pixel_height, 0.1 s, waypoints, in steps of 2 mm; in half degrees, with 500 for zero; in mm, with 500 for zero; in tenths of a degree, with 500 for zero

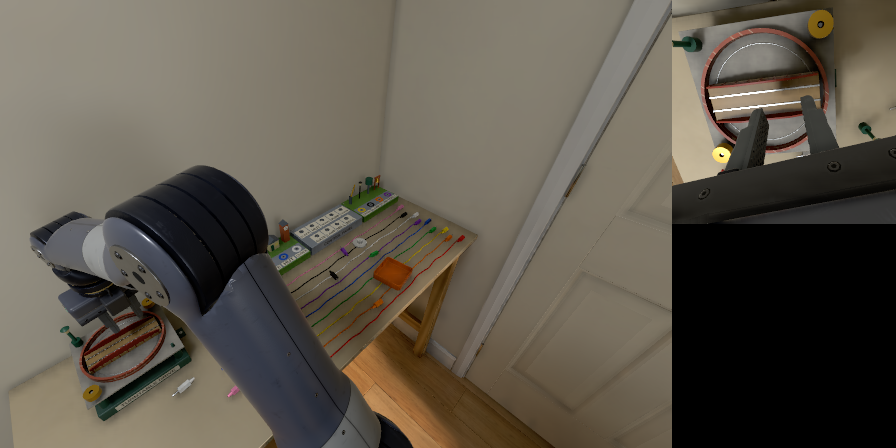R -416 515 351, -12 99 9, 60 0 80, 34. Base. Camera 1428, 0 62 79, 100 0 0

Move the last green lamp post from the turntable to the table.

R093318461504504506500 B500500500
